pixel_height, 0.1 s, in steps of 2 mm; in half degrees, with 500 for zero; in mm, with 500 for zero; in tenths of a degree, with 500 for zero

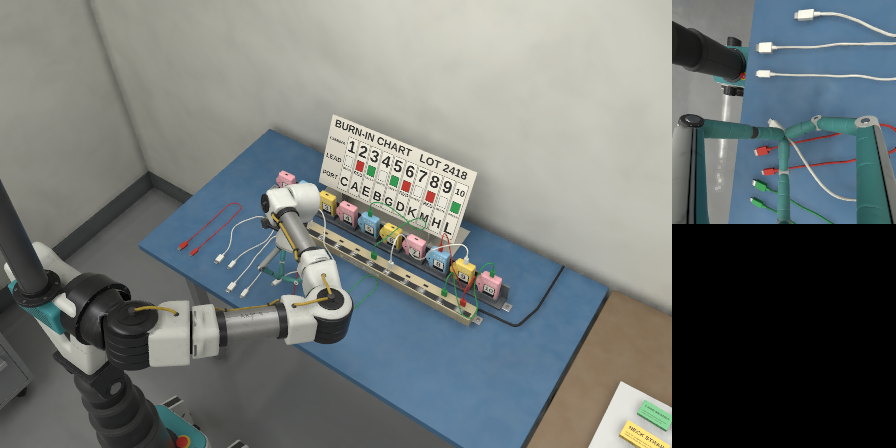R -216 1485 1083, -28 94 -19, 78 34 52, 3, tips 0 -7 167, 7 4 168, -8 4 168. Base. Camera 2300, -3 75 66, 100 4 0

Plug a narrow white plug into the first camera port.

R279283408500500500497t500501499i498499499m502499499 B500500500
